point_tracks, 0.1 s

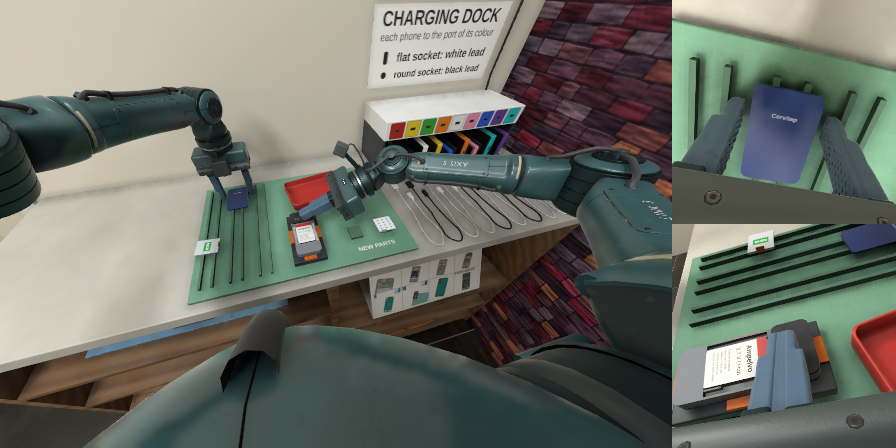R -66 -24 491, -87 45 19, -23 -71 66, 0. L -257 -84 581, 1 67 74, 97 -20 17, 59. Base. Head -15 47. Camera 395, 0 -68 -73
0: (353.5, 185.6, 0.468)
1: (305.6, 215.4, 0.484)
2: (304.3, 209.1, 0.498)
10: (217.4, 147.8, 0.493)
11: (251.5, 187.8, 0.588)
12: (219.9, 193.2, 0.575)
base: (0.000, 0.000, 0.000)
head: (-0.263, 0.828)

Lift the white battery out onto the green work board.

0: (352.6, 192.2, 0.480)
1: (307.3, 222.7, 0.499)
2: (306.0, 216.6, 0.512)
10: (218.1, 148.1, 0.496)
11: (251.9, 188.0, 0.591)
12: (220.4, 193.3, 0.577)
